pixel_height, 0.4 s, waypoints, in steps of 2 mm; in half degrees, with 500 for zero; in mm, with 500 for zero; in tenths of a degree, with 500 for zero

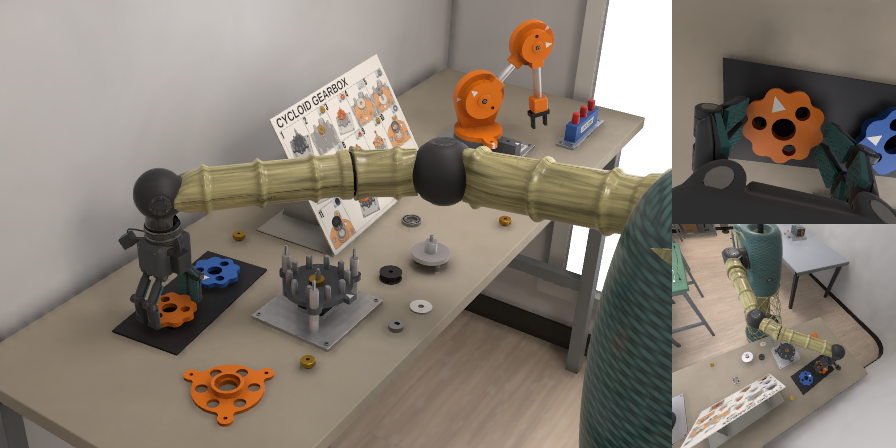R -288 1007 1393, -1 100 1, 59 0 81, 93. Base. Camera 1888, 1 51 86, 100 -1 0

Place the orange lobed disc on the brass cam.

R183283464500452499490
